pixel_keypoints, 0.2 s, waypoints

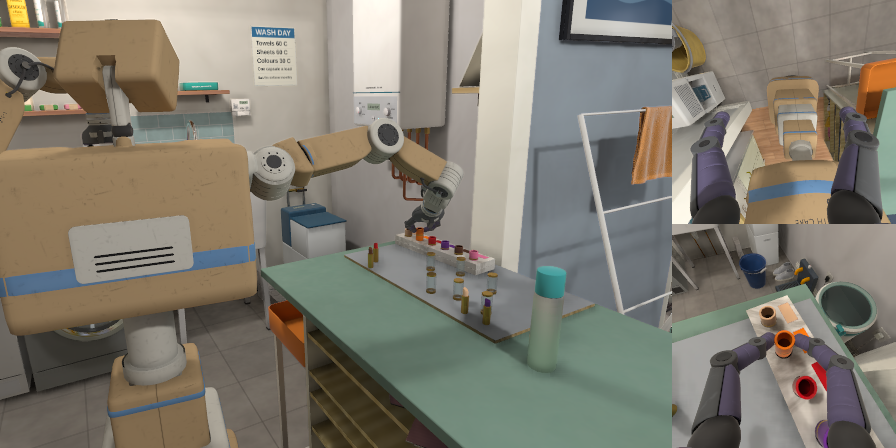R 263 16 1464, -5 41 91, 100 -4 8, 19, tips 0 -17 146, 0 18 146. L -604 -115 1245, 2 96 27, 93 -12 34, 126, tips 0 75 146, 0 -74 147. Base. Camera 501, -2 -96 -27

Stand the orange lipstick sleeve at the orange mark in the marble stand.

R591483501578509502586508501t500509496i500487495 L267366500303431500243438500 B500500500
